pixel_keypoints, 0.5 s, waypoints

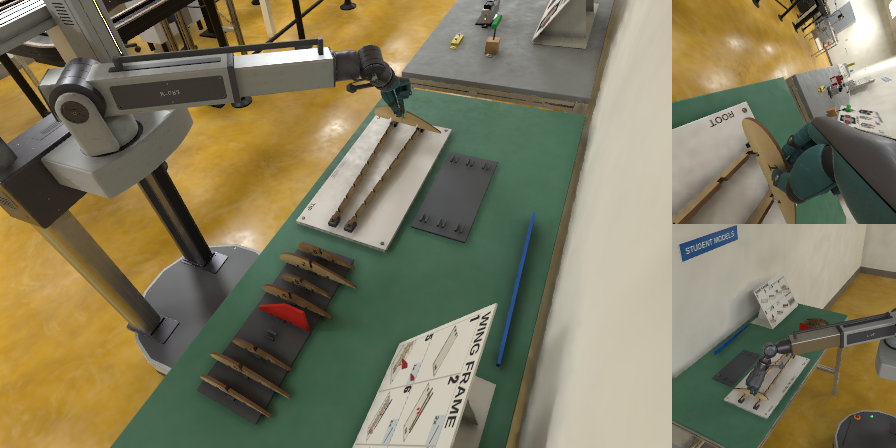R 193 -344 1261, 42 73 54, 29 -67 68, 1, tips 16 40 122, 24 59 122, 7 55 123, -8 29 64, -17 31 57. Base. Camera 794, -12 -67 -74

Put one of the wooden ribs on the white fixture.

R545284508561337508562333503t498513495i499495498m499490495r500500499l500500501 B500500500
